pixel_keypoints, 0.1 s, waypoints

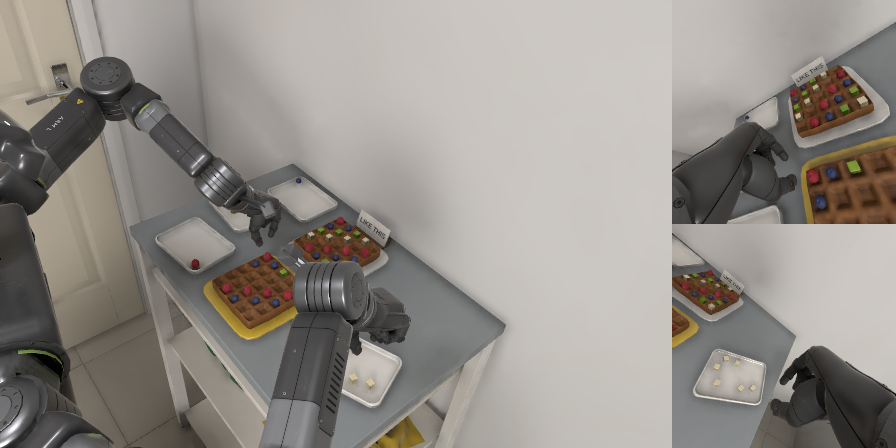R 47 180 816, -7 77 64, 74 -39 55, 12, tips 15 27 125, 15 66 126, 6 44 74, -10 40 66, -22 39 60. L -155 28 1154, -6 77 63, -57 49 -66, 11, tips 15 -28 125, 15 -66 126, 6 -43 73, -10 -41 65, -21 -40 58. Base. Camera 827, 6 -77 -63

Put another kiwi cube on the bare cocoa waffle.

R538593500523680501536666498t500500500i500500500m500500500r500500500l500500500 L409413560407485555416472559t500500500i500500499m500500501r500500502l500501501
